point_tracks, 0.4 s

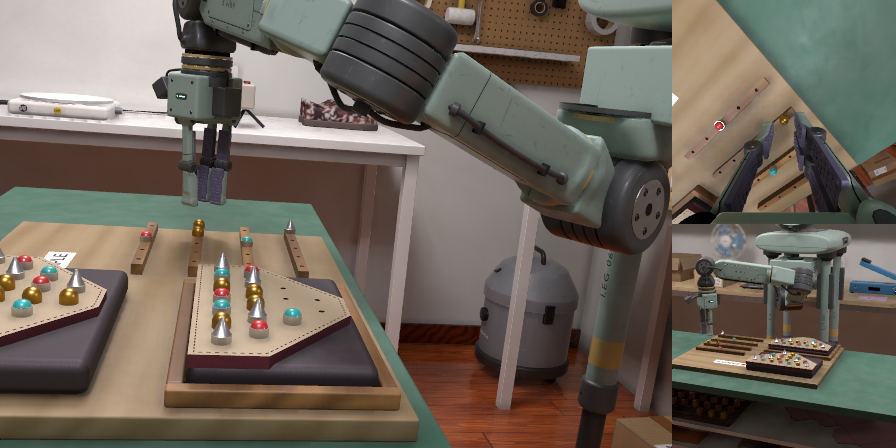R -176 -44 963, -9 97 21, 55 -13 82, 26. Camera 258, 9 -97 -21
0: (204.4, 96.2, 0.938)
1: (187.3, 191.0, 0.944)
2: (212.0, 187.9, 0.982)

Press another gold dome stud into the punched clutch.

0: (204.0, 99.0, 0.939)
1: (186.7, 193.6, 0.946)
2: (211.4, 190.3, 0.984)
